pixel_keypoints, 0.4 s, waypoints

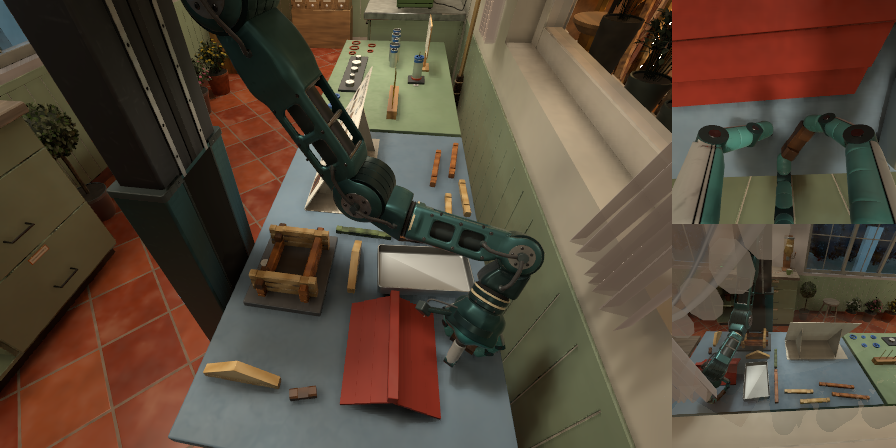R 248 246 656, 3 70 71, 67 -54 51, 46, tips 0 -23 149, 31 18 152, -30 18 152. Base. Camera 666, -3 -70 -71

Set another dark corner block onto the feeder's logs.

R641624461617686471630658461t500500500i484491495m516491495 B500500500
